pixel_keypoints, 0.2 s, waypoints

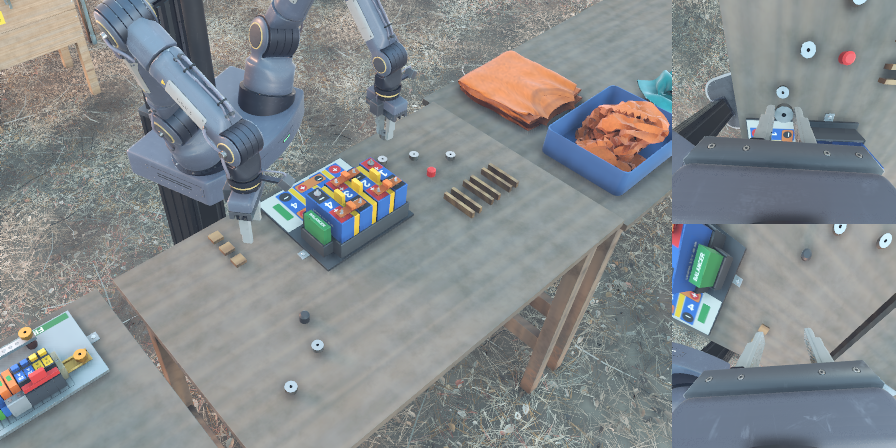R -177 4 1378, 1 69 72, -17 71 -68, 57. L 131 -248 1758, 0 69 72, 62 56 -54, 26. Base. Camera 1213, 0 -69 -72

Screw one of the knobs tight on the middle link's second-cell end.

R410439500420482500411521500 L542310470543369476537365467 B500500500
